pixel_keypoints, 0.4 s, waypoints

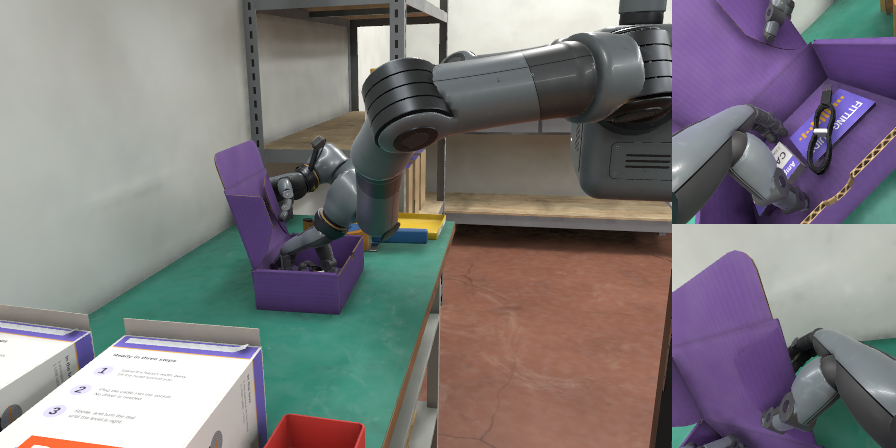R -153 -19 1263, -18 71 -68, -97 -4 22, 64, tips 17 4 123, 27 85 125, 6 85 124, -13 40 67. L -55 118 1162, 2 96 28, 91 10 -40, 81, tips 17 2 123, 28 -95 124, 6 -98 124, -13 -41 66. Base. Camera 1199, -3 -96 -27

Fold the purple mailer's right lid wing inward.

R462427509467483510432482509t500504500i500497499m500497499r500499500 L469509501497603500447592502t501501500i500500500m500500501r500500500
